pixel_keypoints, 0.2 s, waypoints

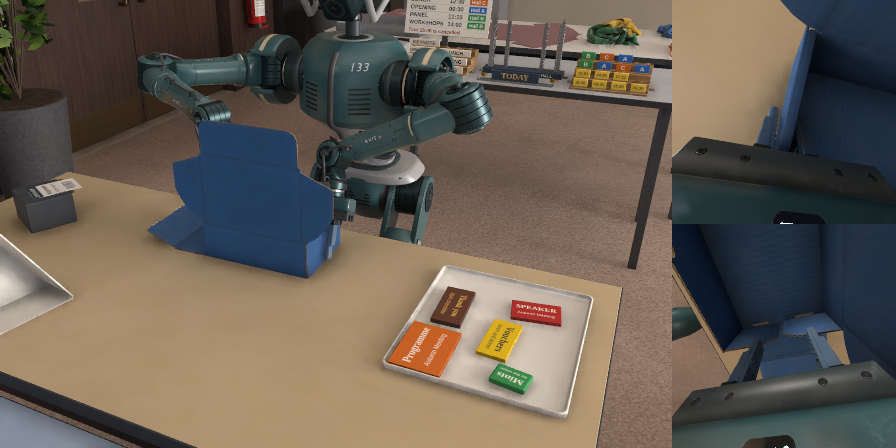R -255 -39 1473, 1 89 46, -40 42 -81, 61. L -30 60 1410, -13 99 2, -92 -13 37, 18. Base. Camera 709, -1 -89 -45

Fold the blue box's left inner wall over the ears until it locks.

R381405502394468501377489506 L492463504475542502491547502 B500500500
